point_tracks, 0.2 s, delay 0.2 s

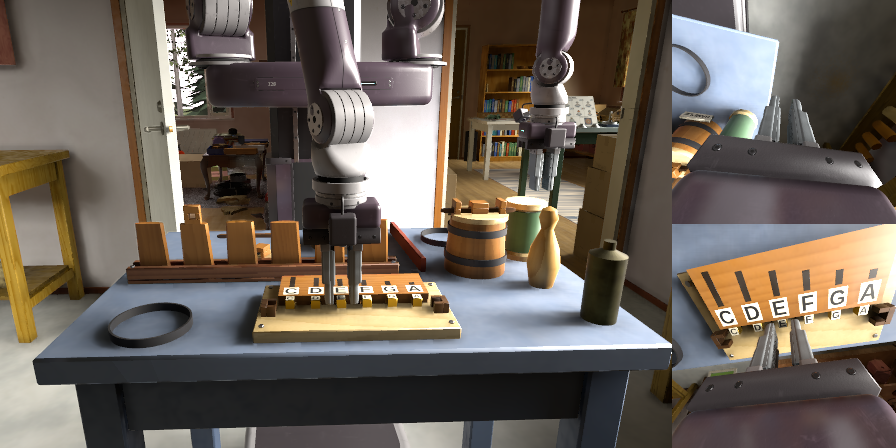R 7 89 617, 1 96 27, 100 -2 3, 21. L 418 -82 956, 1 96 28, 100 -3 4, 16. Base. Camera 299, -1 -96 -28
0: (339.9, 201.9, 0.585)
1: (324.9, 291.1, 0.617)
2: (355.9, 290.4, 0.618)
10: (546.4, 122.6, 0.922)
11: (548.6, 182.5, 0.956)
12: (531.3, 182.9, 0.955)
base: (0.000, 0.000, 0.000)

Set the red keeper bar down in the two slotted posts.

0: (353.0, 154.4, 0.605)
1: (340.1, 245.2, 0.629)
2: (366.3, 240.5, 0.647)
10: (546.3, 122.6, 0.923)
11: (548.5, 182.4, 0.957)
12: (531.2, 182.8, 0.955)
